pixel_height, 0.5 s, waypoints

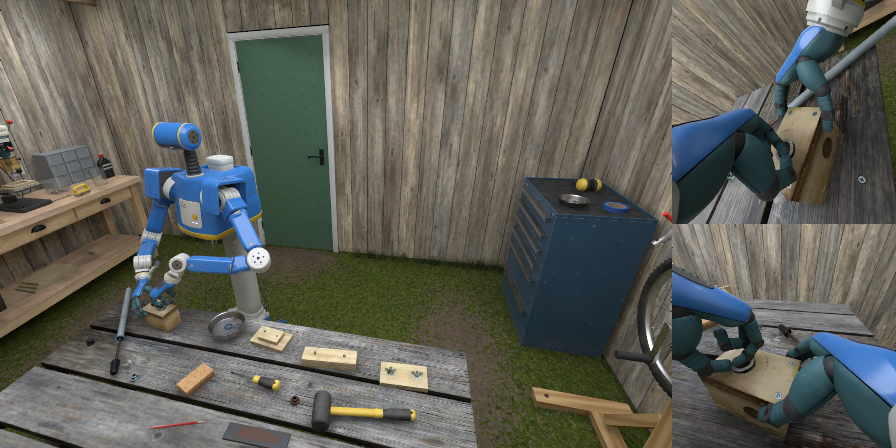R -842 904 1122, 59 77 -25, -40 0 -92, 70, tips 15 6 124, 21 91 125, 4 91 125. L -775 889 1103, 0 100 0, 85 0 52, 0, tips 17 -38 106, 19 -52 107, 7 -45 64. Base. Camera 981, -2 43 90, 100 4 0

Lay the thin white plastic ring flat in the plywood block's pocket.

R152306077500500500485t501521499i500487500m500492500 L164307087500500500500t500497498i500503499m500500500 B500500500
